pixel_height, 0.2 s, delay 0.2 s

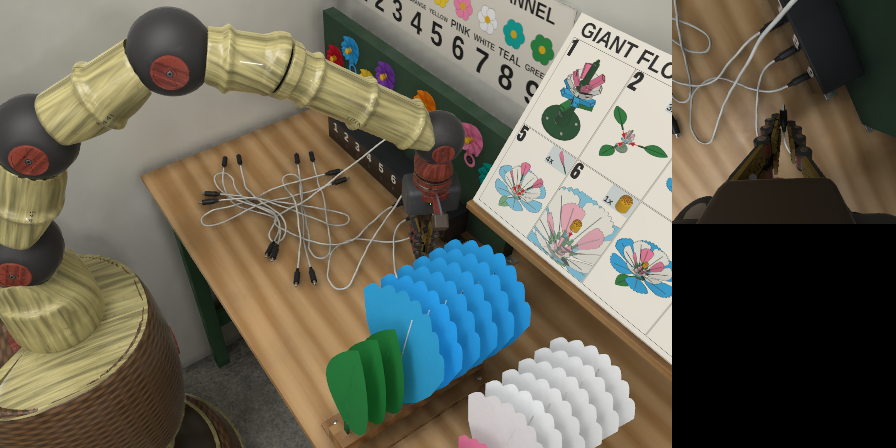R 135 862 800, -1 99 10, 99 0 12, 10. Camera 919, -3 71 71, 100 4 0

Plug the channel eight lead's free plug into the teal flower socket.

R426231106518582496490
